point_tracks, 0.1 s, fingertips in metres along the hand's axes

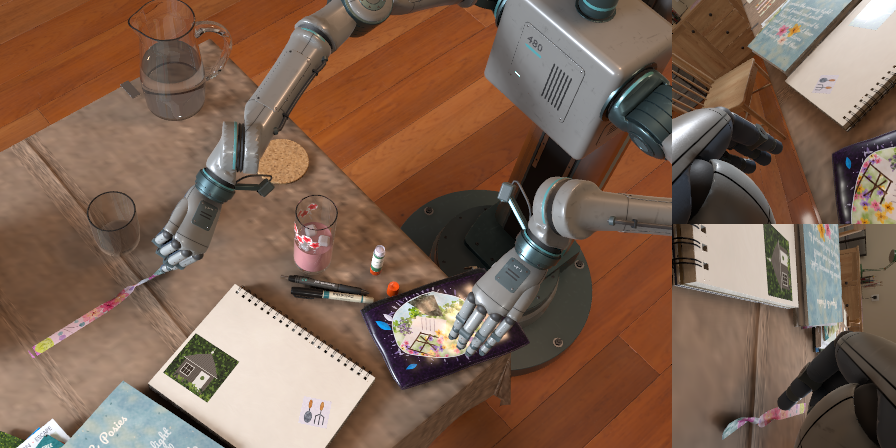R -271 48 1463, -67 38 64, -6 83 -55, 19, tips 15 21 122, 15 73 123, 6 36 87, -9 31 78, -18 32 70. L 215 132 1330, -7 53 85, 69 -58 42, 93, tips 15 10 122, 21 -103 119, 4 -105 123, -13 -106 119, -28 -102 98. Camera 1340, 7 -53 -85
0: (211.1, 225.0, 1.386)
1: (170.4, 242.6, 1.473)
2: (166.6, 263.0, 1.452)
3 thumb: (0.015, 0.021, 0.122)
4 index: (0.015, 0.073, 0.123)
5 middle: (0.006, 0.036, 0.087)
6 ring: (-0.009, 0.031, 0.078)
7 little: (-0.018, 0.032, 0.070)
10: (498.1, 273.2, 1.228)
11: (503.6, 288.5, 1.354)
12: (455.7, 336.4, 1.306)
13 thumb: (0.015, 0.010, 0.122)
14 index: (0.021, -0.103, 0.119)
15 middle: (0.004, -0.105, 0.123)
16 ring: (-0.013, -0.106, 0.119)
17 little: (-0.028, -0.102, 0.098)

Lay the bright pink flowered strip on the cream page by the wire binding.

0: (210.6, 227.1, 1.393)
1: (166.5, 249.5, 1.472)
2: (165.3, 260.1, 1.462)
3 thumb: (0.017, 0.041, 0.116)
4 index: (0.018, 0.048, 0.118)
5 middle: (0.006, 0.035, 0.084)
6 ring: (-0.009, 0.030, 0.075)
7 little: (-0.017, 0.032, 0.068)
10: (498.1, 273.4, 1.228)
11: (503.7, 288.7, 1.354)
12: (455.8, 336.6, 1.306)
